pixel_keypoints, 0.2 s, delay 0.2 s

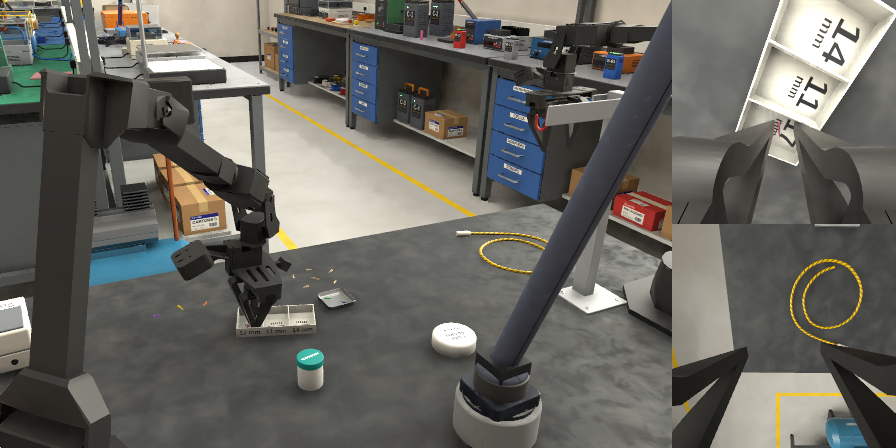R 431 -158 1166, 1 93 36, -88 18 -43, 66. L -129 148 914, -7 91 40, 45 39 -80, 18. Camera 513, 1 -92 -40

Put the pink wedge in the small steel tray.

R725286500 L413535499417648501409632497
